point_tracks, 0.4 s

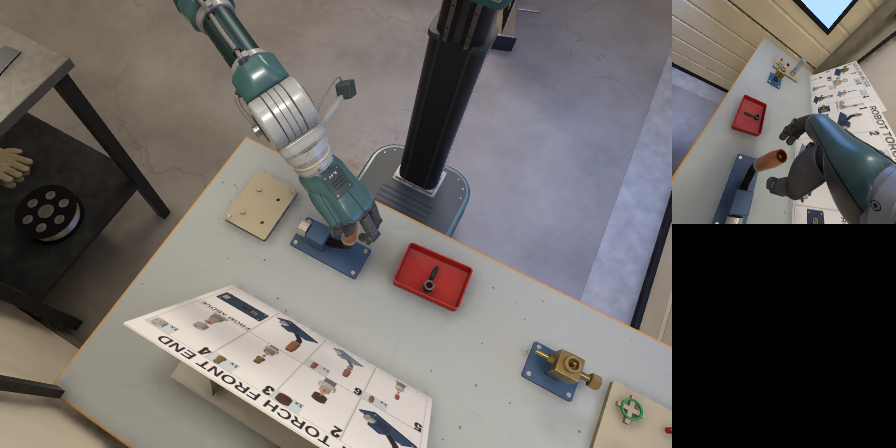R 21 -9 755, 1 42 91, 74 61 -29, 59, tips 15 9 124, 24 84 126, 7 84 125, -10 41 63, -22 40 55. Camera 863, -1 -42 -91
0: (349.5, 180.5, 0.646)
1: (330.2, 202.6, 0.766)
2: (366.6, 232.4, 0.744)
3: (0.015, 0.009, 0.124)
4: (0.024, 0.084, 0.126)
5: (0.007, 0.084, 0.125)
6: (-0.010, 0.041, 0.063)
7: (-0.022, 0.040, 0.055)

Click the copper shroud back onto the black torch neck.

0: (372.4, 118.4, 0.609)
1: (336.3, 163.3, 0.718)
2: (380.6, 191.1, 0.697)
3: (0.015, 0.008, 0.124)
4: (0.024, 0.086, 0.126)
5: (0.007, 0.085, 0.125)
6: (-0.010, 0.040, 0.065)
7: (-0.021, 0.039, 0.060)
